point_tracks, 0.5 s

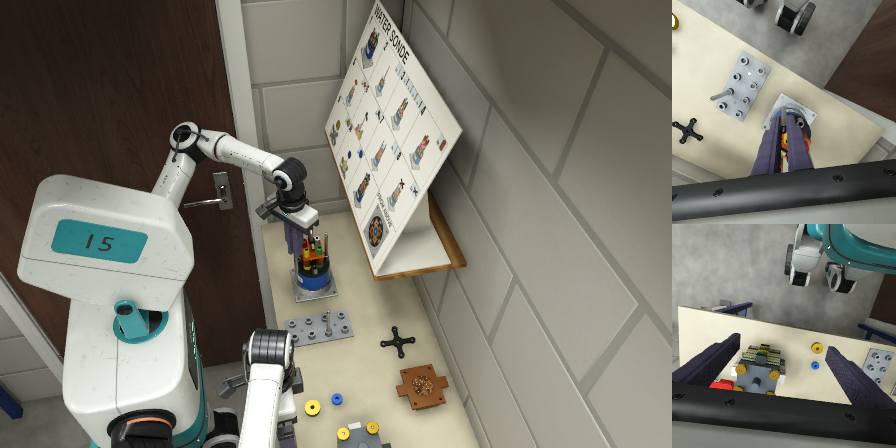R -104 375 1016, -1 69 72, -25 -70 67, 128. L -106 69 1383, -1 70 71, -78 -45 43, 9. Base. Camera 1254, 1 -70 -72
0: (276.3, 389.9, 0.929)
1: (288.4, 457.7, 0.966)
2: (274.1, 384.3, 1.065)
10: (291.9, 216.8, 1.298)
11: (290.1, 246.8, 1.390)
12: (298.3, 252.0, 1.377)
base: (0.000, 0.000, 0.000)

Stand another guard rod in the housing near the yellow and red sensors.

0: (276.3, 390.0, 0.930)
1: (288.4, 457.8, 0.966)
2: (274.1, 384.5, 1.066)
10: (293.3, 198.0, 1.316)
11: (292.5, 229.6, 1.406)
12: (298.6, 232.6, 1.399)
